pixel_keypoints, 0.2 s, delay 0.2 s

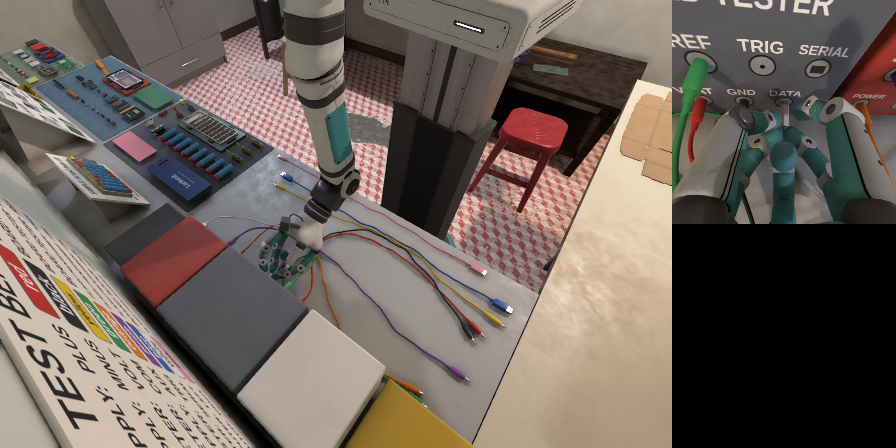R -134 106 709, -57 82 11, -18 -25 95, 15, tips 0 -18 147, 28 -9 147, 4 5 146, 12 -17 93, -8 -3 146. Base. Camera 669, -3 -60 -80

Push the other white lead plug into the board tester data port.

R470503501440570506440563497t500500500i500500500m496498498r500500500l503502499 B500500500
